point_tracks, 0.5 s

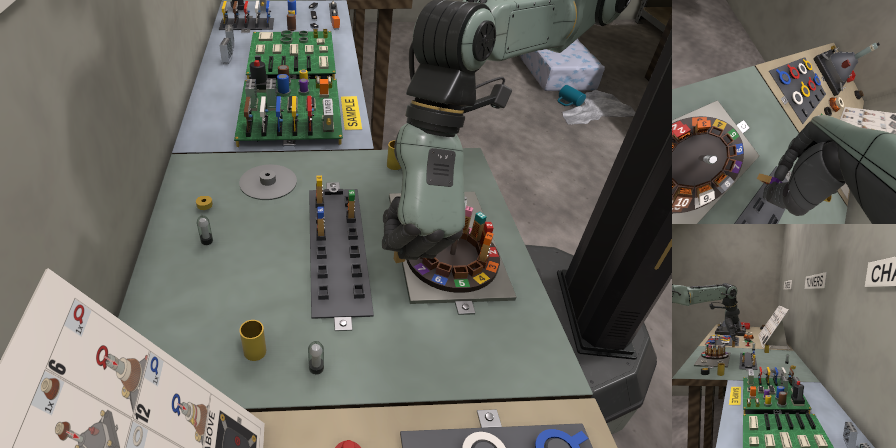R 86 27 688, -33 54 77, 15 84 -52, 0, tips 26 28 150, 26 50 138, 7 43 87, -13 42 77. Camera 572, 1 -75 -66
0: (446.9, 189.6, 0.595)
1: (399.3, 237.1, 0.693)
2: (402.6, 250.3, 0.683)
3: (0.026, 0.028, 0.150)
4: (0.026, 0.050, 0.138)
5: (0.007, 0.043, 0.087)
6: (-0.013, 0.042, 0.077)

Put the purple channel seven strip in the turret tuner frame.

0: (438.9, 185.8, 0.590)
1: (415.2, 225.5, 0.701)
2: (408.9, 237.2, 0.693)
3: (0.026, 0.035, 0.148)
4: (0.026, 0.045, 0.135)
6: (-0.013, 0.041, 0.077)
